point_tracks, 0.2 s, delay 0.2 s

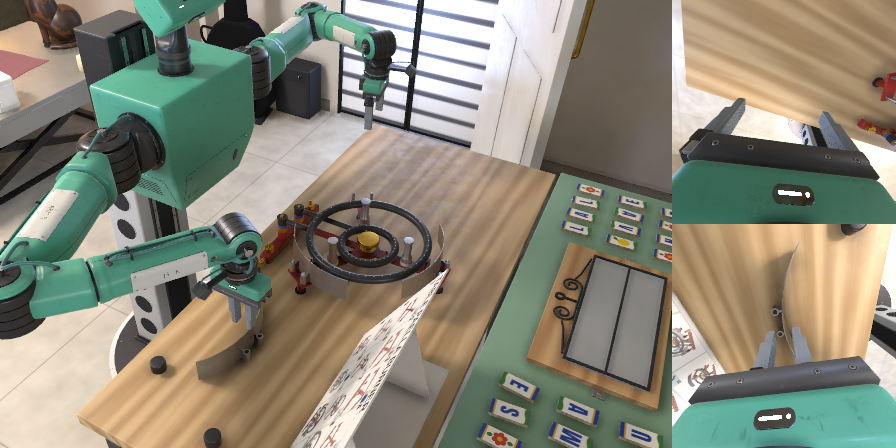R -183 188 1219, -4 79 61, -87 -32 36, 24. L 107 -308 1739, -3 78 62, -31 58 -75, 110. Base. Camera 1006, 3 -78 -62
0: (239.1, 273.2, 1.145)
1: (251.9, 321.9, 1.211)
2: (233.7, 313.5, 1.227)
10: (375.9, 75.0, 1.665)
11: (366.7, 125.1, 1.690)
12: (378.6, 104.5, 1.788)
base: (0.000, 0.000, 0.000)

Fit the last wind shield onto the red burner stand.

0: (242.2, 281.5, 1.168)
1: (255.0, 328.9, 1.234)
2: (236.8, 320.9, 1.249)
10: (375.9, 75.0, 1.665)
11: (366.8, 125.2, 1.690)
12: (378.7, 104.6, 1.788)
